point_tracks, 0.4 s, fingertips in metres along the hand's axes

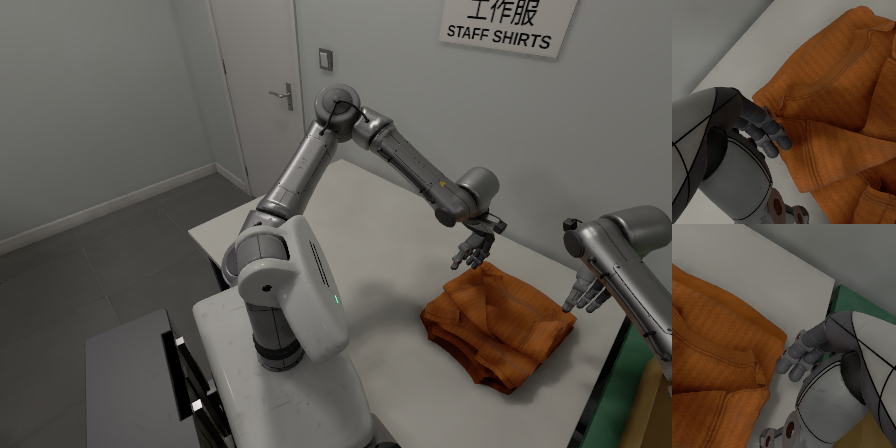R 524 175 724, -32 85 42, 79 -1 62, 57, tips 13 15 134, 25 88 135, 7 89 135, -12 89 132. L 333 103 842, -29 85 44, -80 4 -60, 58, tips 13 -14 134, 25 -88 135, 6 -89 135, -11 -89 131. Base. Camera 792, -2 -78 -63
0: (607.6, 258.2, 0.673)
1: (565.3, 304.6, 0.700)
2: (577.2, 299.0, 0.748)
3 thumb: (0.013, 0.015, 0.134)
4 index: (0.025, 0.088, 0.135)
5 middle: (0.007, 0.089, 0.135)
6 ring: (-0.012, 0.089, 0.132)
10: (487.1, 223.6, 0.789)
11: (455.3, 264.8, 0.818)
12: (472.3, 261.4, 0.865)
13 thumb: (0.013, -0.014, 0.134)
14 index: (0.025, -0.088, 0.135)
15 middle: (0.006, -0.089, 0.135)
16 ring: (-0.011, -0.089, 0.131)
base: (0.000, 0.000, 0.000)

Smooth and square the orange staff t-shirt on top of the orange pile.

0: (611.4, 253.1, 0.693)
1: (571.1, 298.3, 0.721)
2: (580.3, 294.1, 0.763)
3 thumb: (0.013, 0.018, 0.134)
4 index: (0.025, 0.081, 0.135)
5 middle: (0.007, 0.082, 0.135)
6 ring: (-0.012, 0.082, 0.132)
10: (504.6, 216.2, 0.812)
11: (474.2, 256.7, 0.840)
12: (487.2, 254.4, 0.884)
13 thumb: (0.013, -0.021, 0.133)
14 index: (0.025, -0.081, 0.135)
15 middle: (0.006, -0.084, 0.135)
16 ring: (-0.011, -0.082, 0.131)
